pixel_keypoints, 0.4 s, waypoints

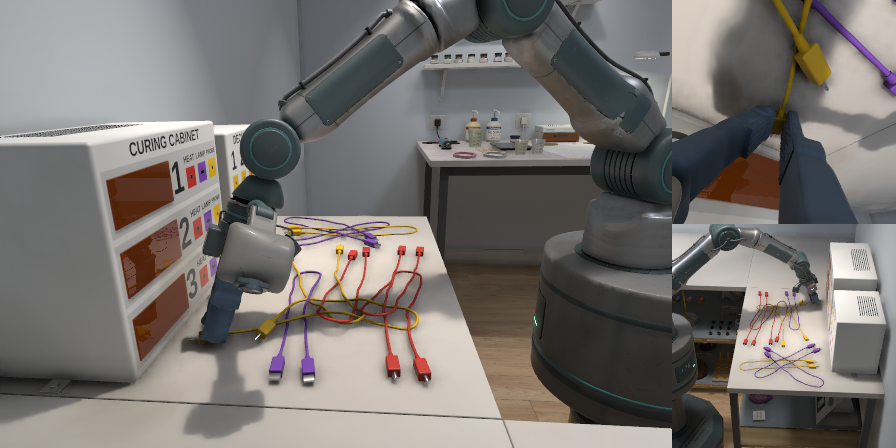R -160 141 559, -30 95 7, 30 17 -94, 12. Base. Camera 314, -3 -95 -30

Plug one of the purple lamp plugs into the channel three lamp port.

R405530498379647508380667491 B501501500
